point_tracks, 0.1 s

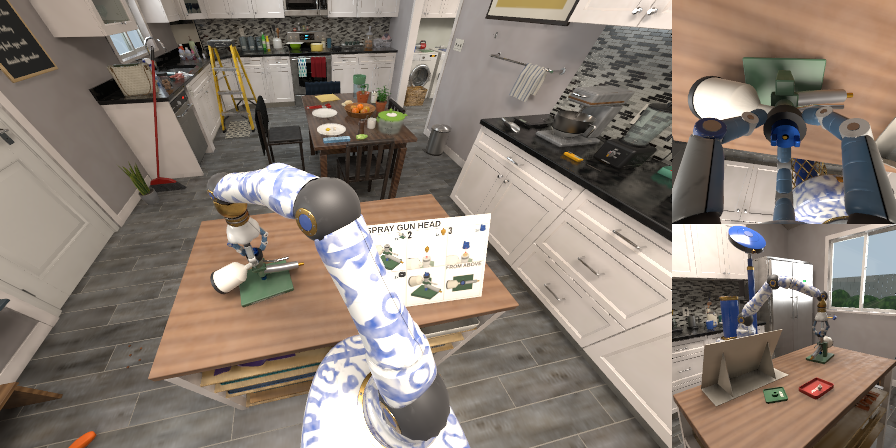R -260 93 706, 1 70 71, 99 9 -9, 46, tips 0 -30 146, 27 16 147, -27 16 147. Base. Head -10 45. Camera 745, 0 -71 -71
0: (240.9, 226.1, 0.620)
1: (242.4, 251.5, 0.709)
2: (262.5, 253.6, 0.702)
3: (0.000, -0.030, 0.146)
4: (0.027, 0.016, 0.147)
5: (-0.027, 0.016, 0.147)
base: (0.000, 0.000, 0.000)
head: (-0.174, 0.787)

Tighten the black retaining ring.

0: (240.9, 225.8, 0.619)
1: (241.8, 252.3, 0.704)
2: (263.2, 252.4, 0.704)
3: (0.000, -0.031, 0.146)
4: (0.028, 0.017, 0.147)
5: (-0.028, 0.016, 0.147)
